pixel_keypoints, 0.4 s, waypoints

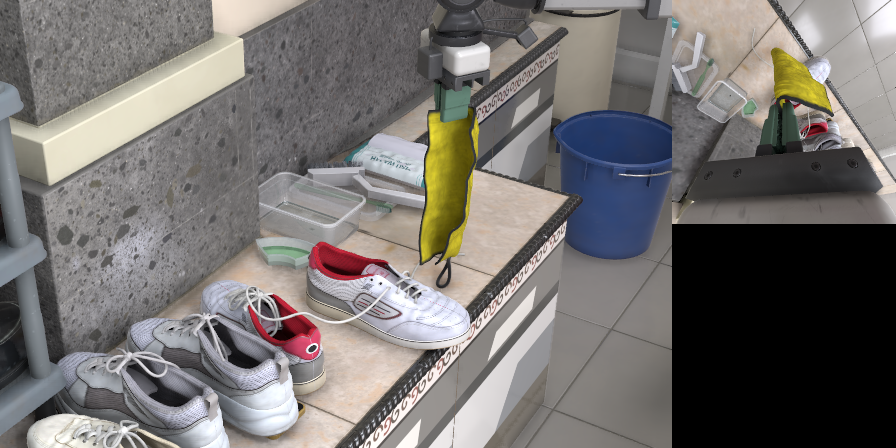R 156 -155 1511, 1 85 52, 44 47 -77, 3. Camera 1394, 0 -86 -52

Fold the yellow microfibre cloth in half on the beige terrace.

R629248544620360544629372541
